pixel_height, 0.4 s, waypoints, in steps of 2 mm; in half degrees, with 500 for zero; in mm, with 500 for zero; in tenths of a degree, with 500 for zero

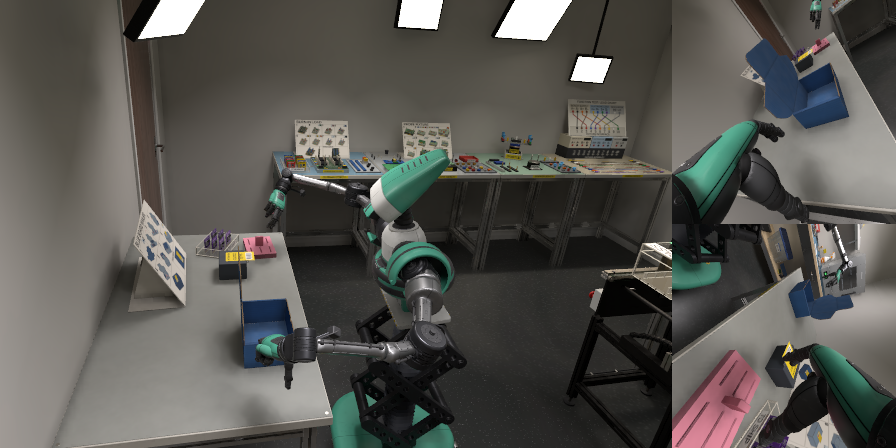R -243 841 1945, -53 83 -13, 24 0 -97, 96, tips 15 -12 123, 24 105 124, 6 106 125, -10 41 68, -21 39 60. L -98 823 967, -12 98 17, 60 20 -77, 96, tips 15 12 123, 23 -106 124, 6 -106 125, -10 -40 66, -21 -39 60. Base. Camera 1845, 3 40 92, 100 -7 0

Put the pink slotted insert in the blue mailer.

R268220502500500500500t501500501i500501500m500500500r500499498l500500500 L275366511500500500500t500500500i500500500m500500500r500500500l501500500 B511457527
